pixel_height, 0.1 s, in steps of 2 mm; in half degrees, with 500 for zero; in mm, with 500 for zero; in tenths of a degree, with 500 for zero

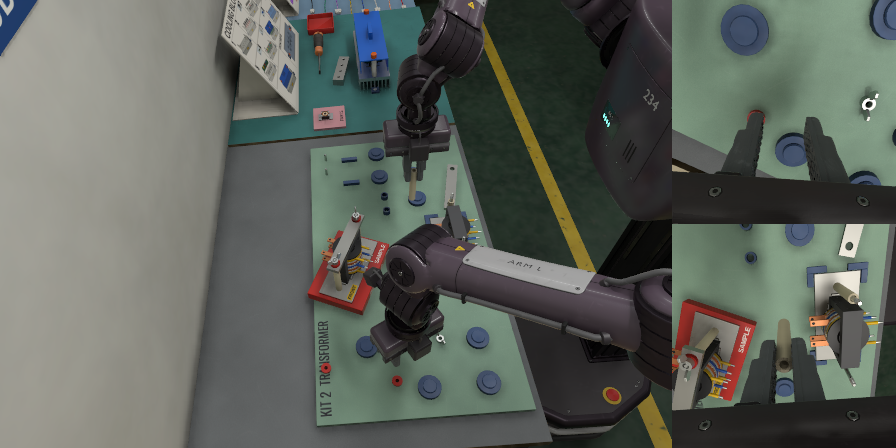R 90 672 631, 0 100 1, 100 0 5, 12. L 51 803 328, 0 100 1, 87 0 49, 33. Base. Camera 1659, -7 79 61, 100 9 0

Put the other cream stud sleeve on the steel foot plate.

R433184496500500499495 L398370420499494500500
